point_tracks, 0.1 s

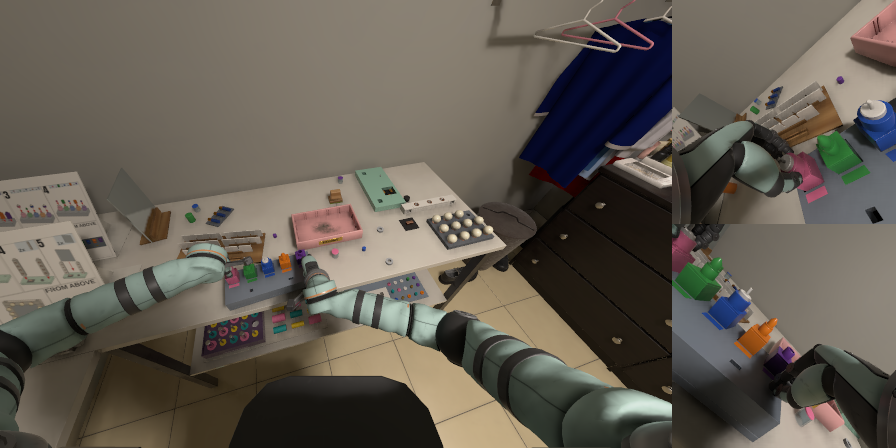R -87 145 709, -10 36 93, -24 -91 33, 0, tips 12 40 103, 20 41 105, 5 43 105. L -319 139 665, 0 68 73, 54 62 -57, 20, tips 13 -24 104, 20 -57 105, 5 -56 105. Base. Head 0 45. Camera 673, 0 -68 -73
0: (307.2, 261.0, 0.598)
1: (308.2, 271.9, 0.706)
2: (307.0, 265.8, 0.712)
3: (0.012, 0.040, 0.103)
4: (0.020, 0.041, 0.105)
5: (0.005, 0.043, 0.105)
10: (211.3, 245.4, 0.577)
11: (229.4, 274.9, 0.654)
12: (225.8, 265.0, 0.676)
13: (0.013, -0.024, 0.104)
14: (0.020, -0.057, 0.105)
15: (0.005, -0.056, 0.105)
base: (0.000, 0.000, 0.000)
head: (0.001, 0.786)

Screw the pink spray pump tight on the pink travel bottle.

0: (307.5, 261.3, 0.602)
1: (308.6, 272.2, 0.709)
2: (307.3, 266.1, 0.716)
3: (0.013, 0.041, 0.102)
4: (0.019, 0.039, 0.105)
5: (0.005, 0.039, 0.104)
10: (211.4, 245.4, 0.578)
11: (227.8, 273.5, 0.657)
12: (227.5, 266.7, 0.673)
13: (0.014, -0.037, 0.100)
14: (0.019, -0.051, 0.104)
15: (0.005, -0.049, 0.103)
